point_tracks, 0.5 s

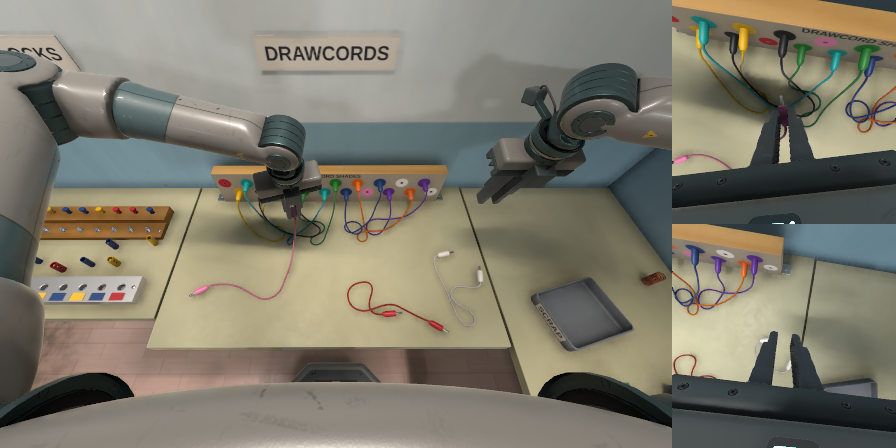R 332 -59 589, 0 37 93, 100 0 0, 20. L -107 -31 681, -7 39 92, 95 -25 18, 12. Base. Head 0 56. Camera 663, 0 -56 -83
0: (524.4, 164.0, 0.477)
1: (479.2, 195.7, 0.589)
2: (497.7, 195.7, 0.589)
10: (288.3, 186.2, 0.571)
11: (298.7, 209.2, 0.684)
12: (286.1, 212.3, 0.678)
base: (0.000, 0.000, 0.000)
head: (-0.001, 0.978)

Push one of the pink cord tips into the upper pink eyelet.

0: (524.6, 164.0, 0.477)
1: (479.3, 195.7, 0.589)
2: (497.8, 195.7, 0.589)
10: (307.4, 166.4, 0.633)
11: (315.2, 191.2, 0.744)
12: (307.9, 191.2, 0.744)
